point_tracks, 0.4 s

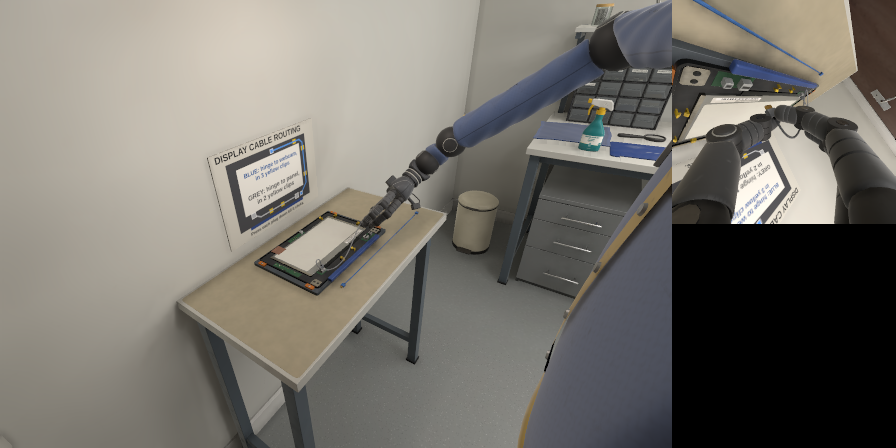R 101 -9 1066, -71 70 -11, 15 0 -99, 12, tips 0 -16 179, 15 -3 167, -15 40 178. Base. Camera 1468, -5 -85 -52
0: (395.0, 193.0, 1.079)
1: (366.8, 220.1, 1.082)
2: (369.4, 220.0, 1.050)
3: (0.000, -0.016, 0.179)
4: (0.015, -0.003, 0.167)
5: (-0.015, 0.040, 0.178)
base: (0.000, 0.000, 0.000)

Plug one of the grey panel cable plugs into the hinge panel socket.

0: (391.2, 197.6, 1.107)
1: (364.3, 224.1, 1.105)
2: (365.8, 224.2, 1.085)
3: (0.000, -0.009, 0.177)
4: (0.015, -0.012, 0.161)
